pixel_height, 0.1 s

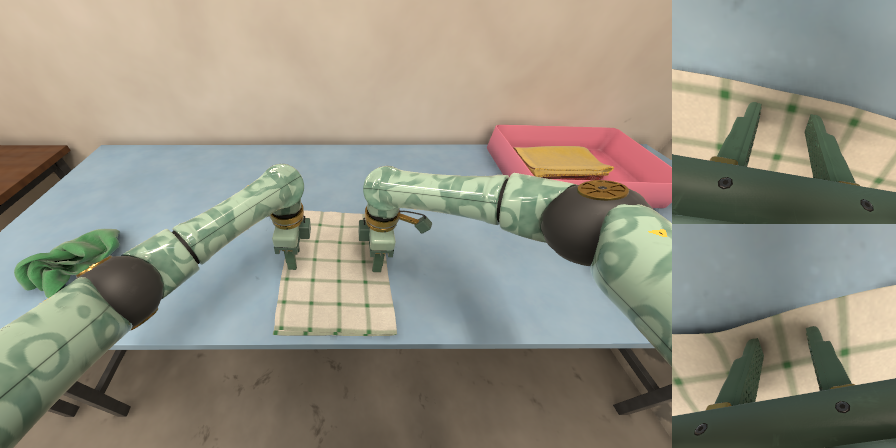R 95 524 408, 2 100 -1, -2 -1 -100, 41. L -101 525 416, -1 100 -1, 3 2 100, 42. Base. Head 0 45. Camera 544, 0 71 71, 100 0 0

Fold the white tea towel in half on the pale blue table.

R375258018501500500500 L293256016500500500500 B500500500
